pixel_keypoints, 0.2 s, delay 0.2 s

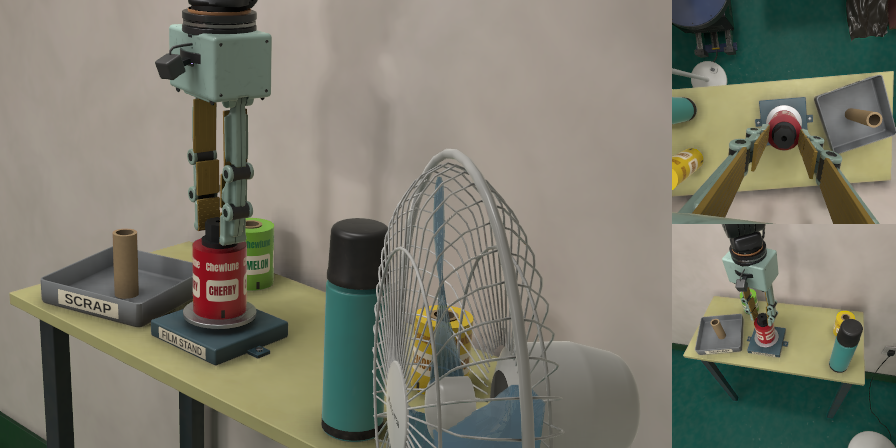R -149 -8 1366, -3 95 31, -57 -27 77, 54. Camera 590, 3 -95 -31

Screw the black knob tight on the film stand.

R384350500398500498369474501
